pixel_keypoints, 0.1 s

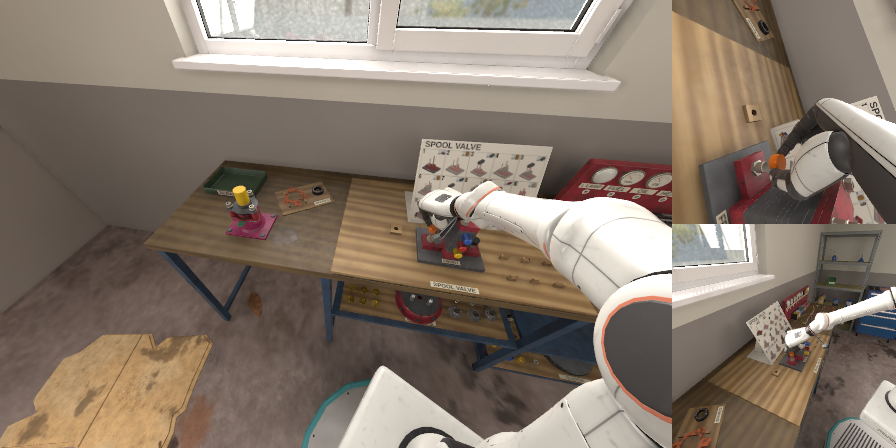R 339 9 777, 33 50 80, -43 -67 60, 12, tips 21 42 177, 22 86 178, 9 64 89, -14 61 79, -32 59 72. Base. Camera 687, 0 -69 -73

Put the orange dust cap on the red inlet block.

R596475500598507504594502495t500509498i501491497m500500500r500500500l501500500 B500500500
